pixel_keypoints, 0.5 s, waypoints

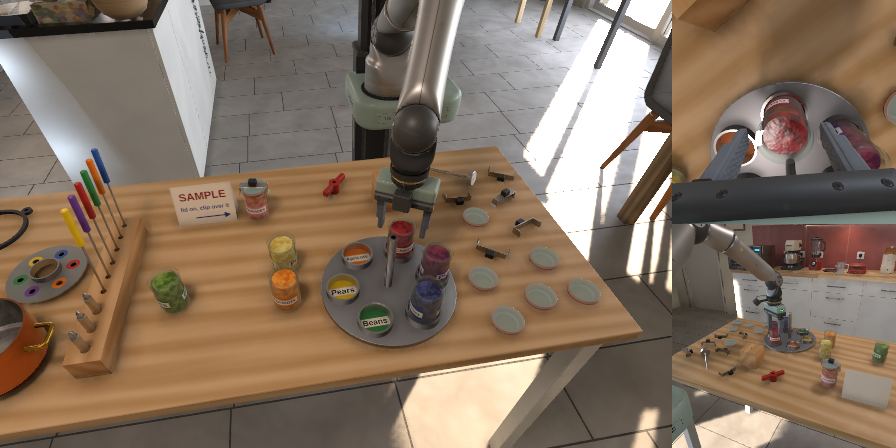R 134 4 814, 2 72 70, 93 24 -27, 76. Base. Camera 667, -2 -71 -70

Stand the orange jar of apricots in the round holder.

R538406459509474461559493458 B500500500
